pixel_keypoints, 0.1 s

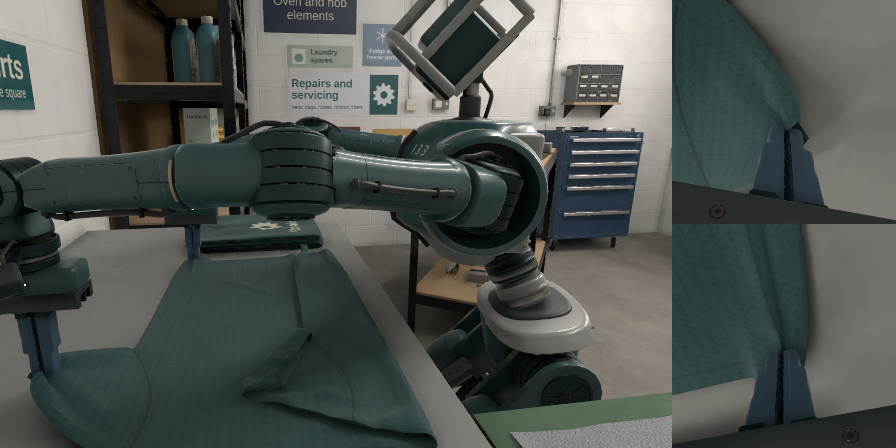R -325 66 1049, -3 97 25, -98 1 -17, 3. L -344 163 542, 1 97 24, -99 5 -15, 3. Base. Camera 1153, 0 -97 -24

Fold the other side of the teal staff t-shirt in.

R360457500364534499357535500 L201523490206671490231667491 B500500500
